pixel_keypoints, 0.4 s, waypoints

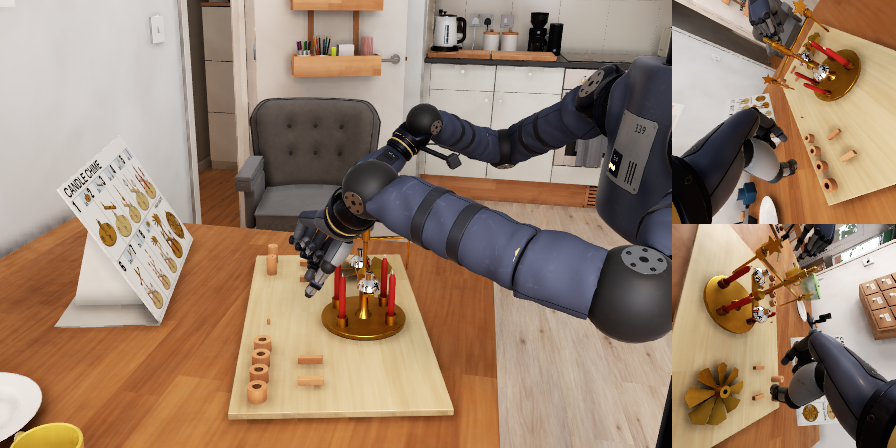R 53 -28 1311, -44 77 46, -51 22 -84, 21, tips 15 22 124, 15 72 125, 7 43 74, -10 40 66, -21 39 60. L -36 83 948, -44 83 34, 7 41 -91, 19, tips 15 -23 125, 15 -70 126, 7 -43 74, -10 -40 66, -21 -39 60. Base. Camera 592, 1 -94 -35

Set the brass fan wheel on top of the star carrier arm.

R553469539535529544522536545t499500500i500500500m500500500r500500500l501500500 L511481500475591502474573498t500500500i500500500m500500500r500500500l500500500 B500500500
